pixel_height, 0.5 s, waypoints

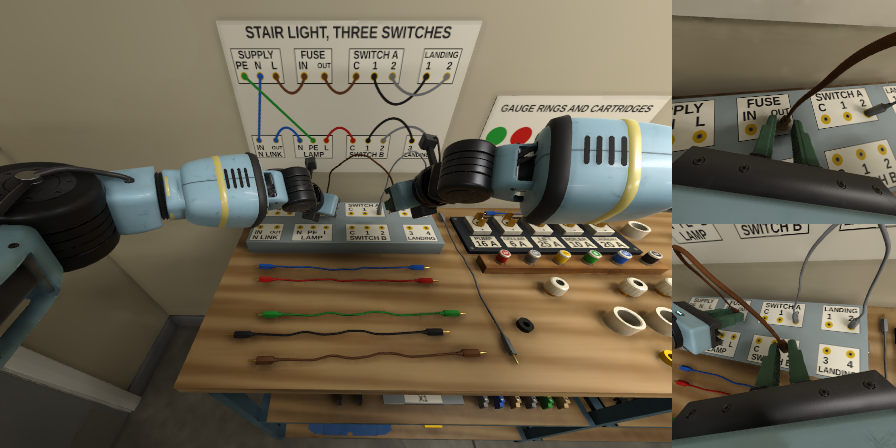R 132 317 422, -25 73 63, 94 2 35, 12. L -29 401 508, 23 73 64, 94 0 -34, 22. Base. Head 0 42. Camera 465, 0 67 74, 100 0 0

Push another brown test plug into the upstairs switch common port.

R393203147500500500488 L322207077500500500498 B500500500 E500500
